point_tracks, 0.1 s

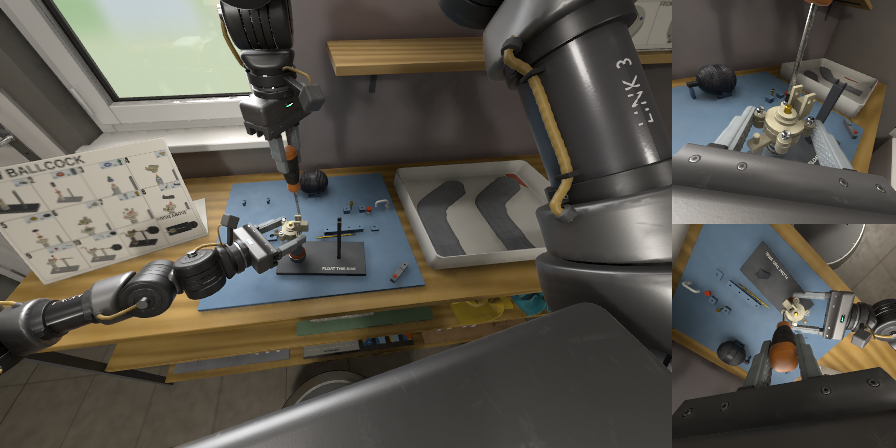R -90 -120 429, 1 65 76, -51 66 -56, 28. L -112 16 554, 70 -37 61, 70 54 -47, 72. Base. Head -16 50. Camera 1398, 0 -65 -76
0: (274.5, 91.3, 0.337)
1: (295.7, 153.9, 0.442)
2: (279.9, 166.6, 0.415)
10: (243.9, 251.4, 0.481)
11: (301.5, 240.3, 0.532)
12: (279.0, 219.5, 0.575)
base: (0.000, 0.000, 0.000)
head: (-0.280, 0.865)

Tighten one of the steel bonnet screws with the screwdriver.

0: (273.9, 90.8, 0.338)
1: (290.9, 157.1, 0.434)
2: (284.3, 162.5, 0.423)
10: (243.7, 251.8, 0.482)
11: (299.9, 239.5, 0.536)
12: (279.9, 221.0, 0.574)
